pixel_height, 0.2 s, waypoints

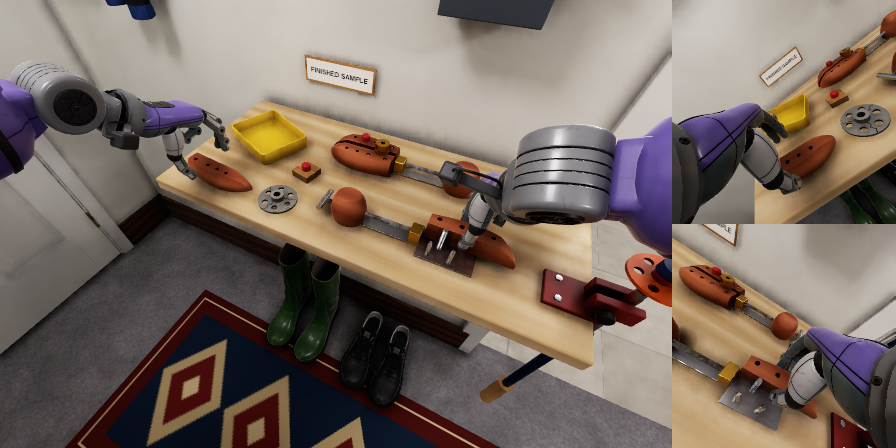R 203 368 306, -9 100 2, 45 2 89, 32, tips 16 22 124, 24 68 125, 6 69 125, -10 43 56. L -235 349 463, 11 98 17, -52 20 -83, 62, tips 15 -8 124, 24 -85 125, 6 -86 125, -10 -41 66. Base. Camera 404, 0 75 66, 100 0 0

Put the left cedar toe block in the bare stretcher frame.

R466233029500500500486t502522494i498488497m500490497r500500500 L205157055500500500501t500500500i500501500m500500500r500500500 B500500500
